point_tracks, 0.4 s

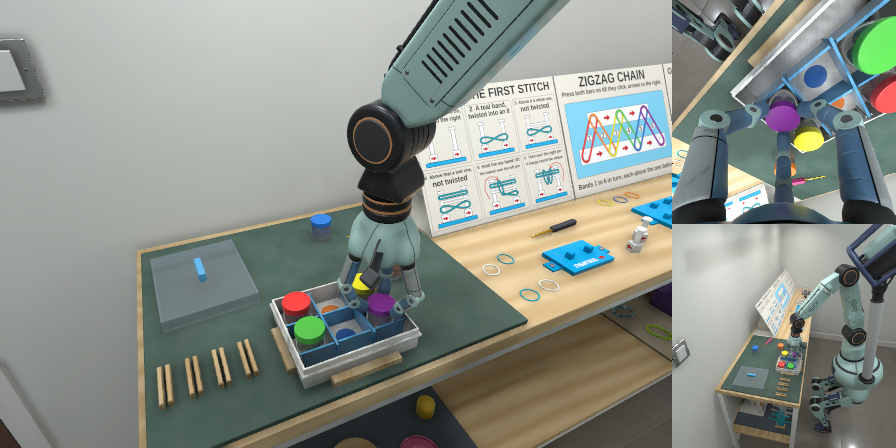R 64 109 562, 2 83 55, -69 -39 61, 37, tips 0 -28 147, 23 12 146, -23 13 147. Base. Camera 440, 0 -86 -51
0: (384.1, 229.8, 0.496)
1: (395.3, 309.0, 0.545)
2: (364.8, 288.8, 0.579)
3: (0.000, -0.028, 0.147)
4: (0.023, 0.012, 0.146)
5: (-0.023, 0.013, 0.147)
base: (0.000, 0.000, 0.000)

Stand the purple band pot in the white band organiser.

0: (384.4, 231.3, 0.496)
1: (396.9, 311.2, 0.544)
2: (363.6, 289.0, 0.582)
3: (0.000, -0.031, 0.147)
4: (0.026, 0.014, 0.146)
5: (-0.026, 0.015, 0.146)
